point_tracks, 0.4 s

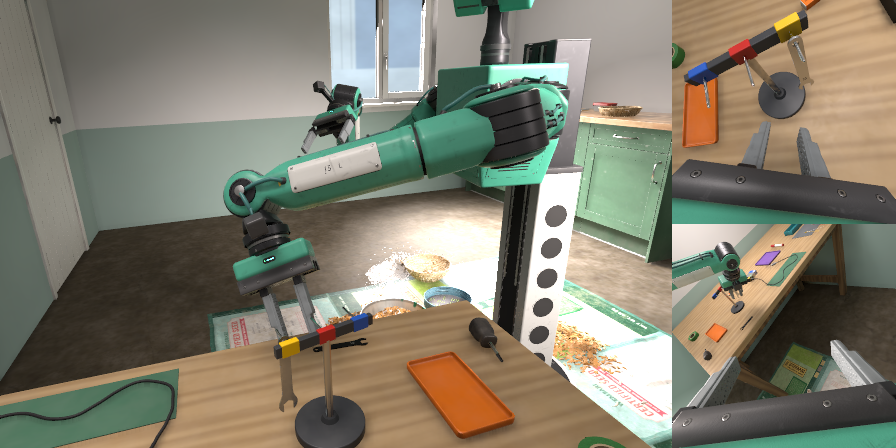R -33 -212 1104, -30 75 -59, -82 12 56, 110. L -54 152 591, 33 92 -20, -93 36 11, 33. Camera 430, -3 -95 -33
0: (336.0, 114.9, 1.176)
1: (343.0, 136.4, 1.068)
2: (303.2, 147.6, 1.141)
10: (270.8, 251.1, 0.615)
11: (279.5, 337.3, 0.594)
12: (314.1, 324.8, 0.588)

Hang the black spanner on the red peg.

0: (336.0, 114.9, 1.175)
1: (343.0, 136.4, 1.068)
2: (303.2, 147.6, 1.141)
10: (283.5, 247.1, 0.622)
11: (291.1, 329.8, 0.623)
12: (322.0, 322.5, 0.603)
